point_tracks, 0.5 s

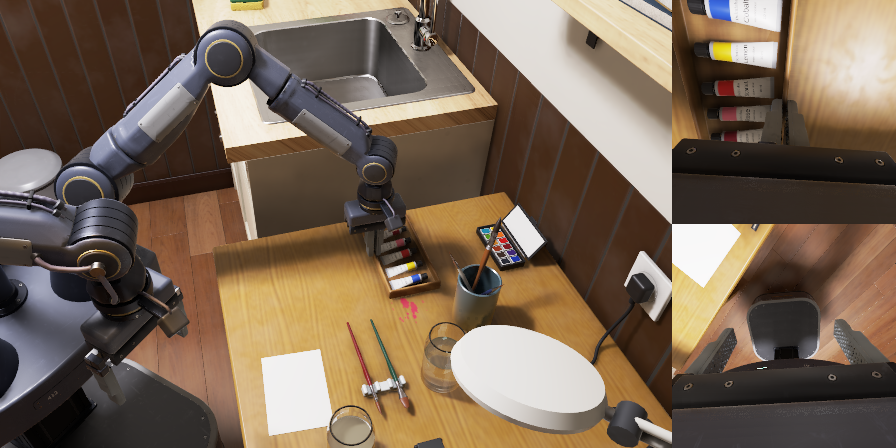R -248 180 796, 1 73 68, -50 59 -63, 110. L 76 50 1218, 1 73 68, -97 18 -17, 4. Camera 897, -1 -73 -68
0: (125.9, 300.6, 0.714)
1: (180.7, 324.4, 0.837)
2: (112.2, 396.6, 0.755)
10: (374.3, 203.0, 1.137)
11: (366.8, 248.8, 1.216)
12: (378.2, 246.6, 1.220)

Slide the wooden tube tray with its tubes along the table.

0: (125.5, 300.6, 0.714)
1: (180.5, 324.4, 0.837)
2: (111.9, 396.7, 0.755)
10: (343.7, 207.9, 1.128)
11: (339.0, 253.5, 1.207)
12: (348.6, 251.7, 1.211)
